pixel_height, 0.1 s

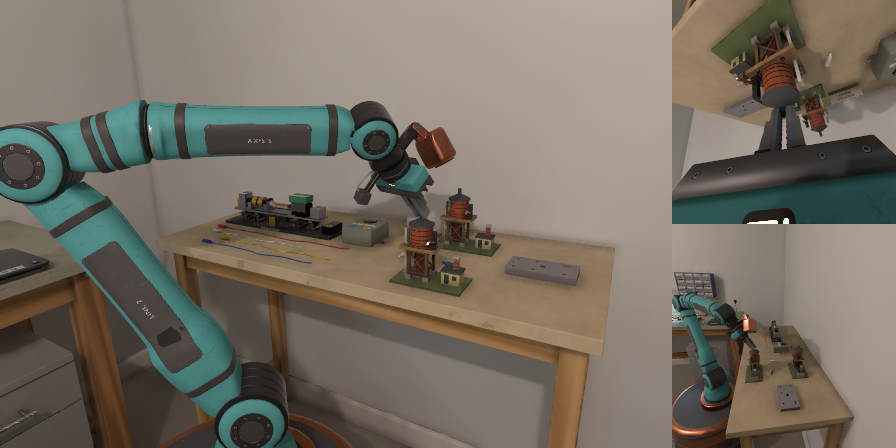R 168 241 894, 49 78 40, -63 0 77, 8. Camera 396, -1 28 96, 100 3 0

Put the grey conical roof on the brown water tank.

R420210154500500500492
